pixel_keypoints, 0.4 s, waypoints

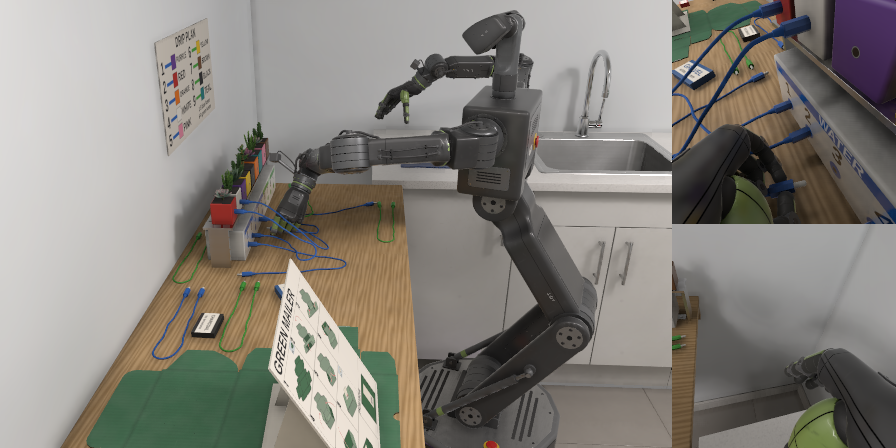R 192 -363 2170, -26 96 7, -78 -25 57, 96, tips 15 -12 123, 21 106 124, 4 106 125, -13 107 122, -28 104 102. L -172 24 1767, -41 77 49, 14 -48 87, 1, tips 18 -35 106, 19 -58 107, 7 -44 63, -10 -42 57, -22 -42 52. Base. Camera 764, -1 -91 -41

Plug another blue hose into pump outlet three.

R564289500t500500500i500500500 L451463495436508500435511504t499496499i500503498m500499500r500499499l500500500 B500500500
